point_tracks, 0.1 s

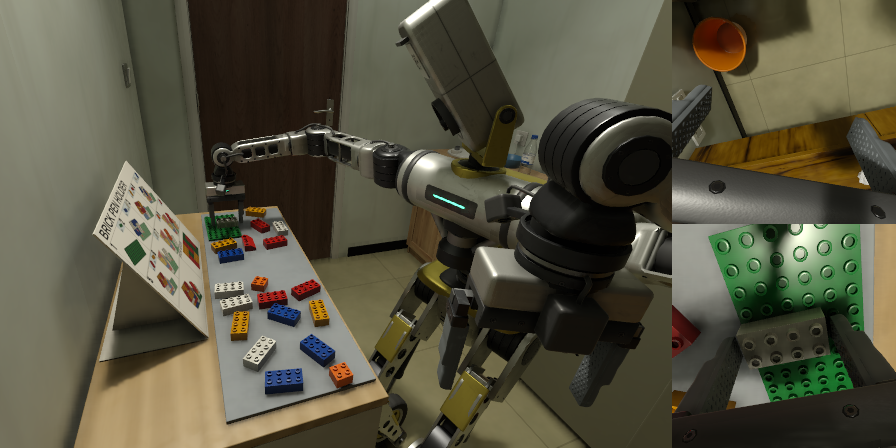R -342 -12 1121, -7 90 43, -92 11 -37, 72. L 161 140 322, -6 90 44, 99 10 -6, 110. Base. Camera 1331, 6 -90 -43
0: (223.6, 182.9, 1.068)
1: (241.2, 217.5, 1.138)
2: (210.8, 220.7, 1.103)
10: (557.8, 266.5, 0.269)
11: (588.3, 388.1, 0.317)
12: (440.4, 370.0, 0.326)
base: (0.000, 0.000, 0.000)

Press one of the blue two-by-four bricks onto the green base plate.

0: (223.4, 179.2, 1.063)
1: (241.1, 214.2, 1.132)
2: (210.5, 217.3, 1.098)
10: (557.5, 266.6, 0.269)
11: (588.0, 388.0, 0.318)
12: (440.2, 369.9, 0.326)
